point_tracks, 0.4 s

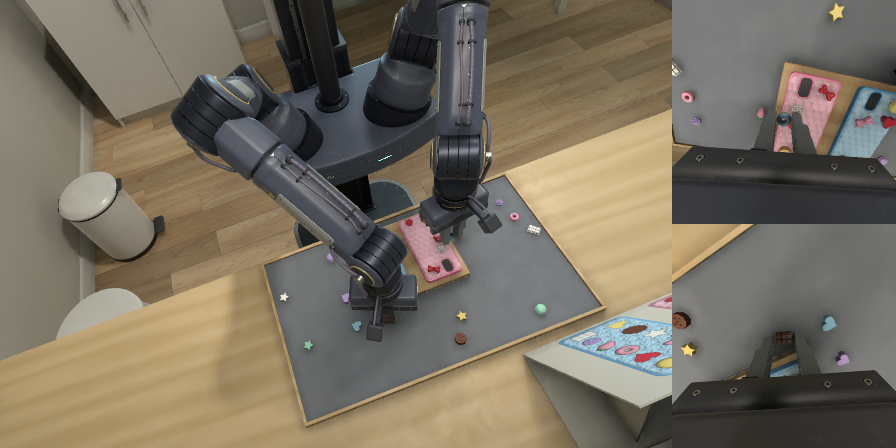R 96 169 848, 16 54 82, -98 3 18, 28. L 221 20 869, 17 55 82, -89 44 -11, 18. Base. Camera 846, -16 -55 -82
0: (381.5, 285.7, 0.749)
1: (399.3, 313.3, 0.844)
2: (373.7, 313.1, 0.852)
10: (453.3, 196.2, 0.771)
11: (441.6, 237.9, 0.867)
12: (458.9, 229.2, 0.871)
base: (0.000, 0.000, 0.000)

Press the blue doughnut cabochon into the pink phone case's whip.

0: (381.2, 285.8, 0.749)
1: (399.1, 313.4, 0.844)
2: (373.5, 313.3, 0.852)
10: (433.1, 182.4, 0.801)
11: (422.8, 219.6, 0.903)
12: (441.3, 220.1, 0.896)
